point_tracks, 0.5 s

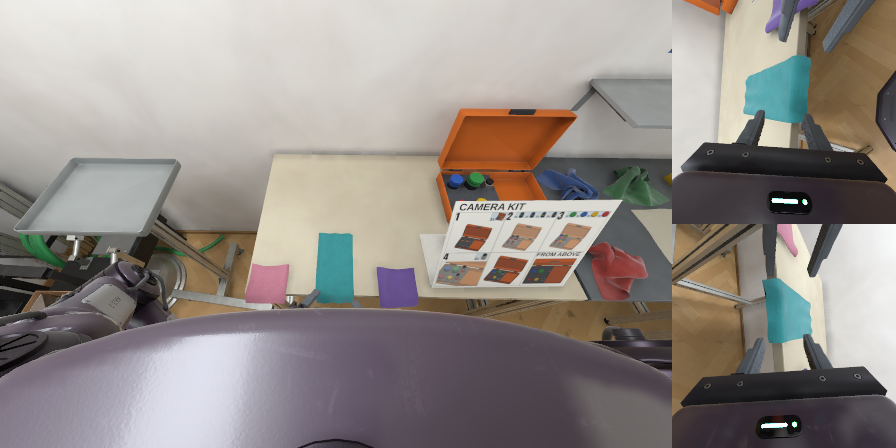R 56 256 657, -40 -52 75, 0 -82 -57, 55. L -59 229 656, 42 -33 85, -2 93 37, 55. Base. Head 0 60. Camera 727, 0 -50 -87
0: (376.4, 349.6, 0.566)
1: (353.6, 318.1, 0.678)
2: (355.0, 302.7, 0.635)
10: (290.8, 332.1, 0.555)
11: (315.0, 311.5, 0.670)
12: (314.5, 291.1, 0.642)
base: (0.000, 0.000, 0.000)
head: (0.001, 1.051)

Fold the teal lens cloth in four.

0: (373.7, 348.4, 0.595)
1: (352.3, 316.3, 0.704)
2: (353.7, 302.9, 0.657)
10: (290.8, 348.3, 0.589)
11: (313.7, 317.0, 0.699)
12: (312.6, 303.1, 0.654)
